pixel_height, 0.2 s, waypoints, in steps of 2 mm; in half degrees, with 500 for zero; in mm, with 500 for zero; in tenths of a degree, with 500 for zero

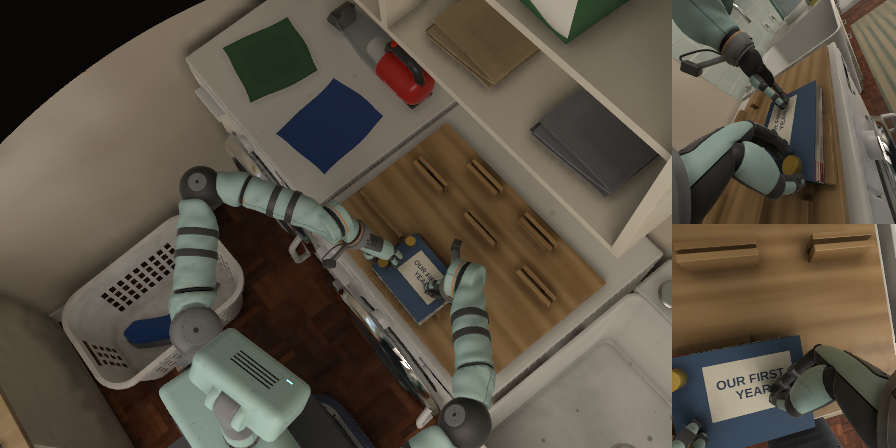R 0 1573 456, -73 62 28, 58 78 -22, 0, tips 12 31 103, 18 39 104, 4 36 103. L -104 1572 525, -1 100 1, -98 -1 21, 26, tips 15 -21 104, 20 -58 105, 6 -59 105. Base. Camera 2485, -12 92 36, 99 13 0

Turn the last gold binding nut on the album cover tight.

R430288454500500501500t500503499i500502500m499505502 L383260456500448499502t499501500i500499500m500500500 B500500500
